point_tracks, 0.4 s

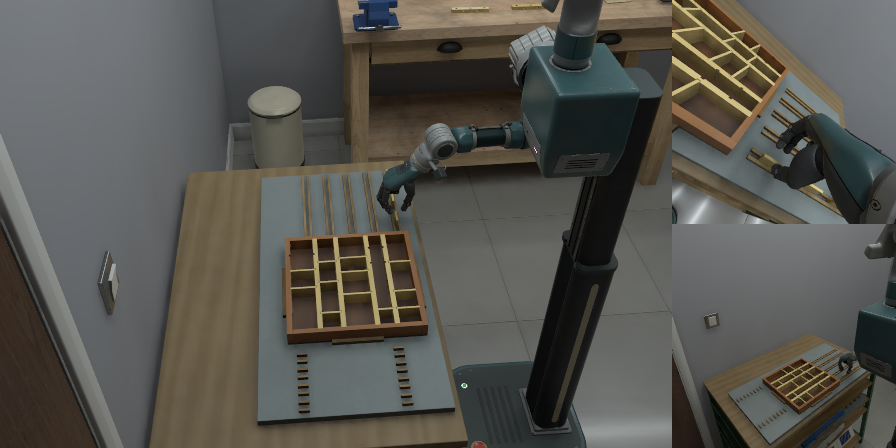R 162 -45 1939, 0 76 66, -100 6 -6, 23, tips 15 28 125, 23 65 126, 6 66 125, -10 41 66, -21 40 59. Base. Camera 2147, -2 -75 -66
0: (398.0, 170.3, 1.860)
1: (403.5, 205.9, 1.940)
2: (387.7, 206.8, 1.938)
3: (0.015, 0.028, 0.125)
4: (0.023, 0.065, 0.126)
5: (0.006, 0.066, 0.125)
6: (-0.010, 0.041, 0.066)
7: (-0.021, 0.040, 0.059)
base: (0.000, 0.000, 0.000)

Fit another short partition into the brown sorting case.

0: (398.2, 171.8, 1.866)
1: (404.0, 207.2, 1.946)
2: (388.1, 208.0, 1.944)
3: (0.015, 0.029, 0.125)
7: (-0.021, 0.039, 0.059)
